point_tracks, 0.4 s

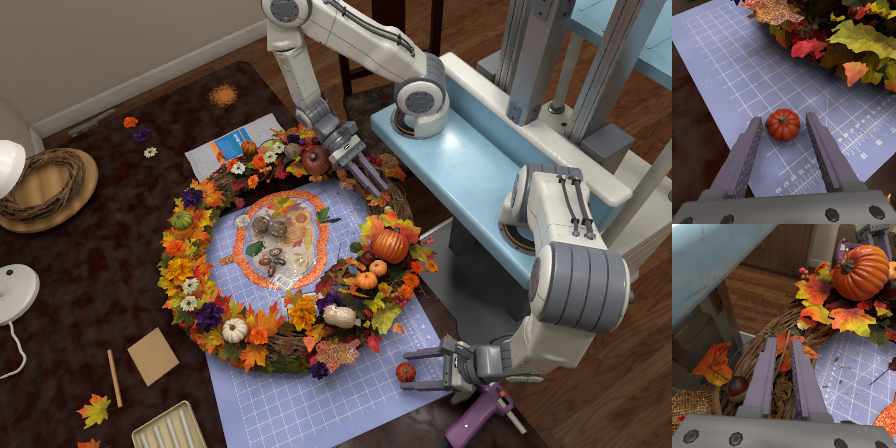R 105 -83 1126, 66 75 5, -70 64 -32, 16. L 147 296 941, -67 28 69, 19 -83 52, 50. Camera 987, -12 -55 -83
0: (345.7, 150.8, 1.120)
1: (383.4, 184.1, 1.131)
2: (373.4, 193.2, 1.120)
10: (458.3, 365.6, 0.859)
11: (409.5, 353.0, 0.959)
12: (405.8, 387.6, 0.923)

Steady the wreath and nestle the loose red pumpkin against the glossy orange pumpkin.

0: (345.9, 151.4, 1.121)
1: (382.3, 185.6, 1.132)
2: (374.5, 192.7, 1.123)
10: (457.8, 365.9, 0.860)
11: (408.9, 355.7, 0.958)
12: (405.7, 385.2, 0.927)
